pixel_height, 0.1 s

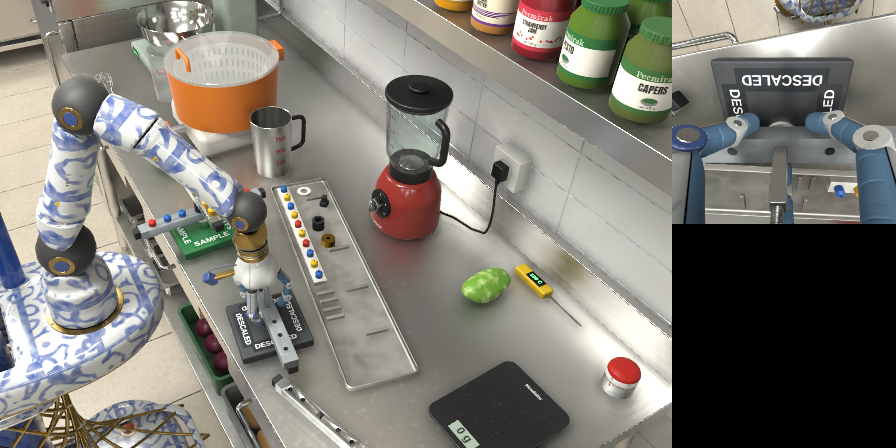R -129 1033 939, 7 100 0, 17 -2 99, 54, tips 0 -34 146, 28 15 146, -33 18 147. Base. Camera 1107, 1 65 76, 100 -2 0

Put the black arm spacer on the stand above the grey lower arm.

R261303081500500500502t500499500i503503501m502499500 B500500500
